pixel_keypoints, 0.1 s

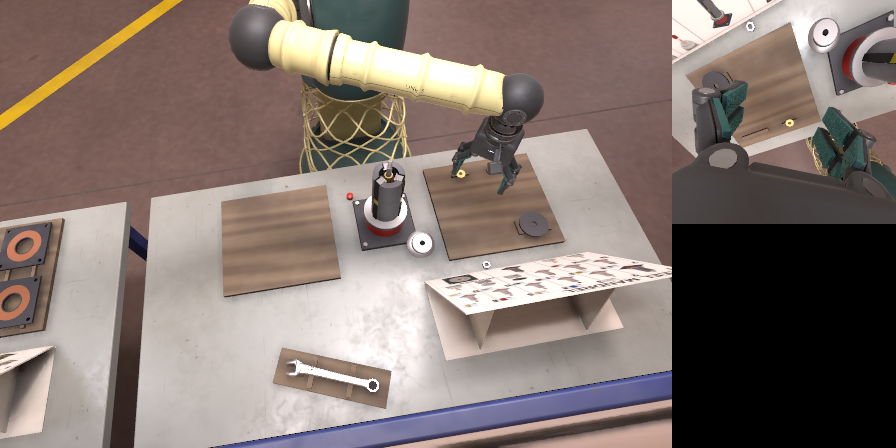R 324 -111 912, 5 45 89, -86 -44 27, 94. Base. Camera 993, -6 -45 -89

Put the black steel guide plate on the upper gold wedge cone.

R679393529684462521641421530 B500500500
